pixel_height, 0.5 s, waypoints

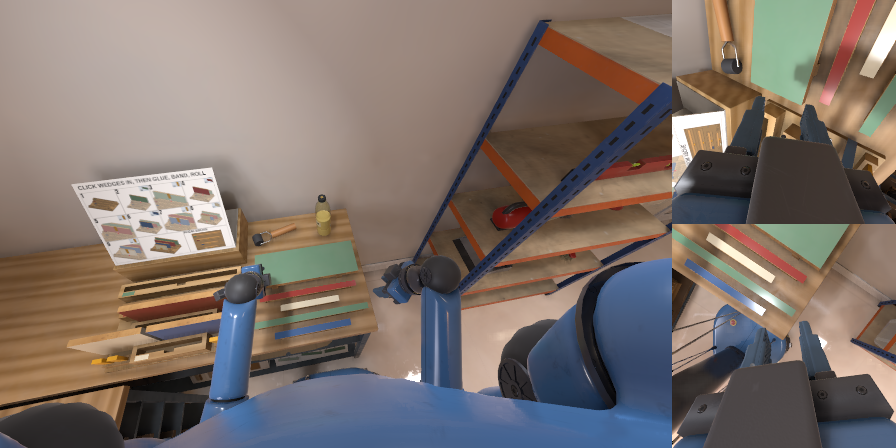R 131 664 266, -34 91 25, 60 0 80, 36. L -246 764 335, -10 86 51, 16 52 -84, 44. Base. Camera 918, 0 81 58, 100 0 0

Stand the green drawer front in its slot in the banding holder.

R382285254 L305279040550501509500 B500500500
